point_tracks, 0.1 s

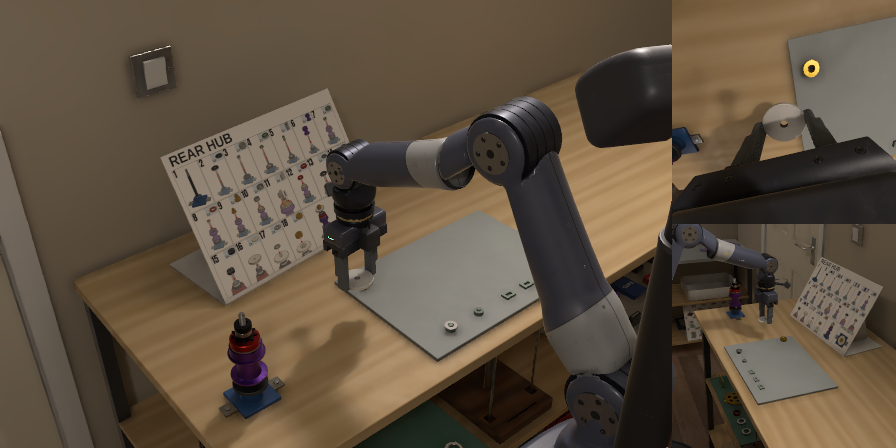R 37 91 1414, 5 84 54, 72 -40 57, 57. Base. Camera 938, -4 -84 -54
0: (353.8, 217.3, 1.349)
1: (340.6, 283.9, 1.392)
2: (371.0, 264.9, 1.435)
base: (0.000, 0.000, 0.000)

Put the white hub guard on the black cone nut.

0: (334.6, 216.6, 1.308)
1: (325.0, 284.7, 1.352)
2: (350.5, 266.2, 1.393)
